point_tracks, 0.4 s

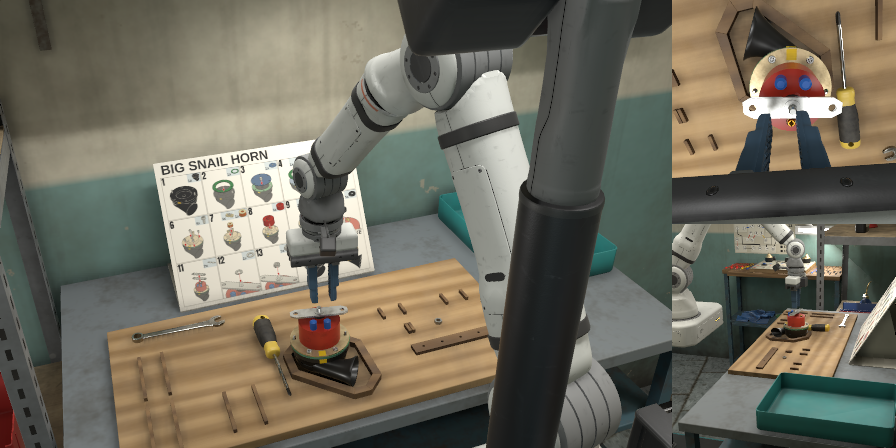R -22 118 1181, 1 87 49, -98 12 -19, 21. Base. Camera 1704, -1 -87 -50
0: (320.7, 231.0, 1.123)
1: (334.0, 290.7, 1.185)
2: (310.3, 293.9, 1.177)
base: (0.000, 0.000, 0.000)

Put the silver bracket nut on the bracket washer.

0: (376.5, 233.1, 1.171)
1: (384.8, 286.9, 1.243)
2: (365.8, 296.8, 1.217)
